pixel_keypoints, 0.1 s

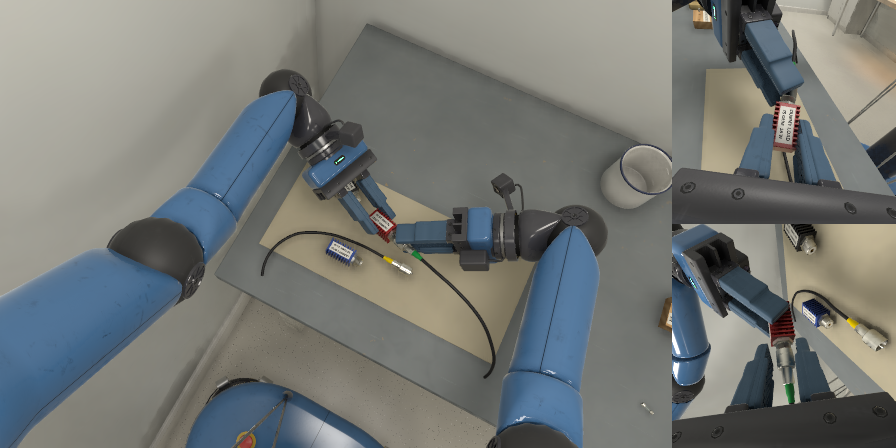R 105 21 791, -92 4 40, 38 39 84, 26. L 62 -7 813, 60 78 19, -75 63 -21, 24. Base. Camera 871, 0 -31 -95

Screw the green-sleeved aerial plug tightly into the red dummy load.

R648511467560518496577522498 L492396500535497503545485496 B500500500
